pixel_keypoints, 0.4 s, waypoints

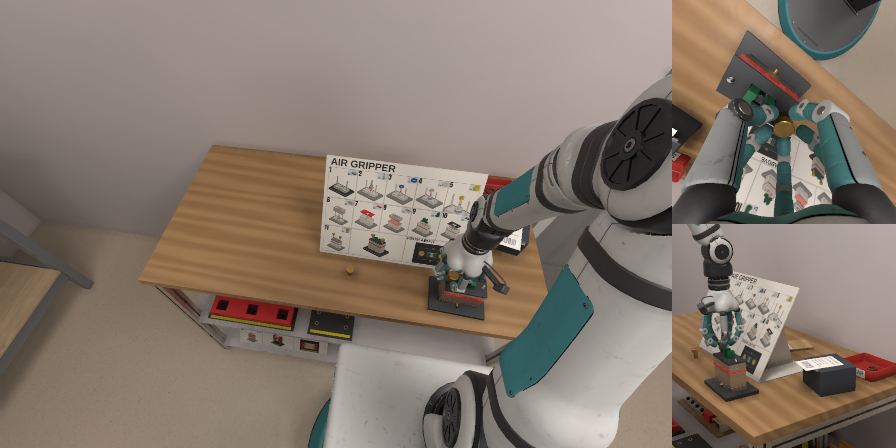R 295 128 805, 0 57 82, -89 -38 26, 32, tips 0 -24 147, 23 -7 147, 15 19 147, -14 19 147, -22 -7 147. Base. Camera 867, 0 -57 -82

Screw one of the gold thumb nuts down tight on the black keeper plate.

R632539500623570514609579485t500500500i500500500m500500500r500500500l500500499 B500500500
